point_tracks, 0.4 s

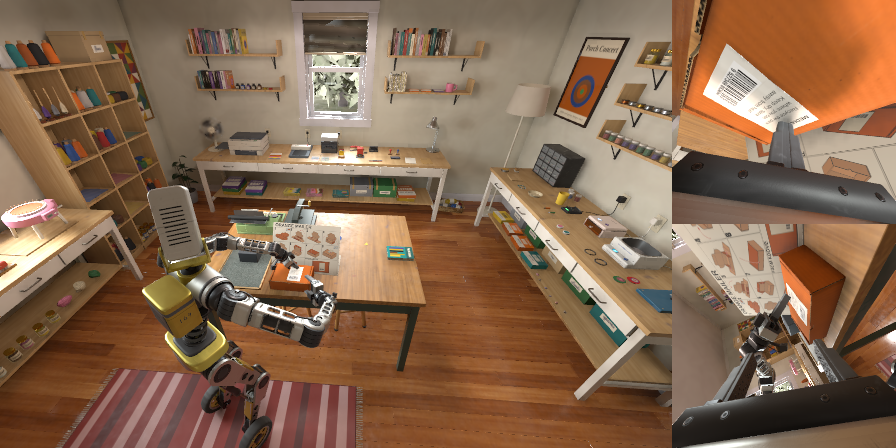R -149 313 1450, -58 -29 76, -4 94 33, 79. L -233 255 1661, 49 56 67, -43 -51 74, 0. Base. Camera 1234, 0 -83 -56
0: (318.6, 294.7, 1.358)
1: (306.3, 275.0, 1.433)
2: (306.2, 291.7, 1.466)
10: (283.3, 256.2, 1.581)
11: (295.1, 264.9, 1.669)
12: (296.2, 267.0, 1.654)
base: (0.000, 0.000, 0.000)

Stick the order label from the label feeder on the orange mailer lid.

0: (318.6, 294.7, 1.358)
1: (306.3, 274.9, 1.433)
2: (306.2, 291.7, 1.466)
10: (281.6, 261.0, 1.553)
11: (293.6, 269.4, 1.642)
12: (294.9, 272.0, 1.624)
